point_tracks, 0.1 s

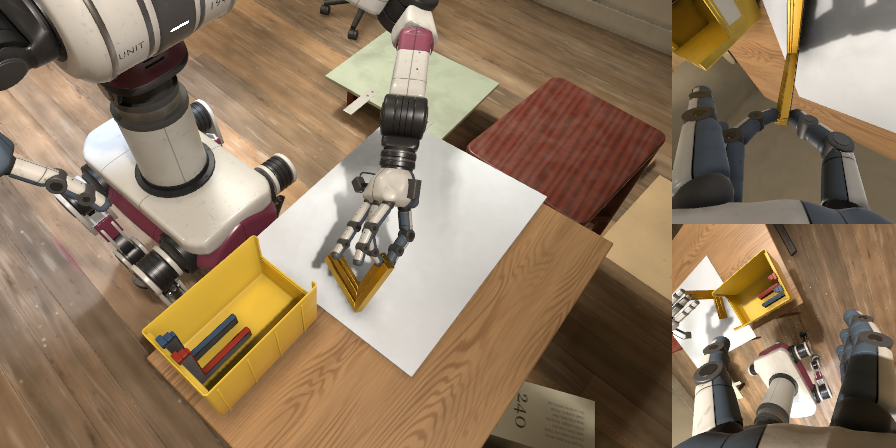R -348 7 579, 30 65 70, -89 46 -4, 126, tips 0 -75 145, 23 74 147, 0 74 147, -23 74 147. L 82 54 828, -13 99 4, 78 8 62, 10, tips 0 15 145, 23 -85 143, 0 -13 147, -23 -76 145. Camera 1485, 0 -58 -82
0: (-48.5, 152.0, 0.495)
1: (94.6, 200.2, 0.582)
2: (-19.1, 257.6, 0.576)
3: (0.000, -0.075, 0.145)
4: (0.023, 0.074, 0.147)
5: (0.000, 0.074, 0.147)
6: (-0.023, 0.074, 0.147)
10: (393.5, 184.0, 0.823)
11: (390.1, 255.5, 0.837)
12: (377.3, 254.8, 0.819)
13: (0.000, 0.015, 0.145)
14: (0.023, -0.085, 0.143)
15: (0.000, -0.013, 0.147)
16: (-0.023, -0.076, 0.145)

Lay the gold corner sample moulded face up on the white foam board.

10: (395.0, 183.8, 0.827)
11: (392.5, 254.9, 0.843)
12: (377.9, 254.1, 0.822)
13: (0.000, 0.018, 0.145)
15: (0.000, -0.016, 0.147)
